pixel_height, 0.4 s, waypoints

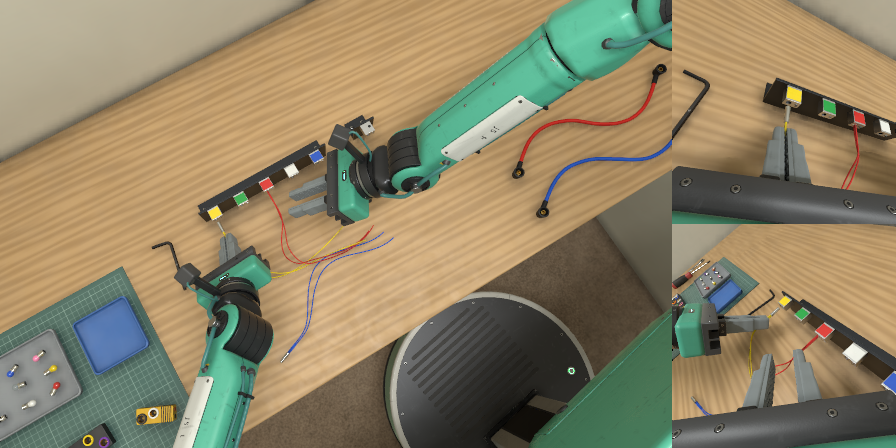R -55 825 217, -82 56 -15, -1 26 97, 21. L -174 879 161, -23 63 74, 83 -27 49, 1. Camera 931, 1 98 22, 100 -1 0

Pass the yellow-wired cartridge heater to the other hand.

R297202106 L227241053499500500499
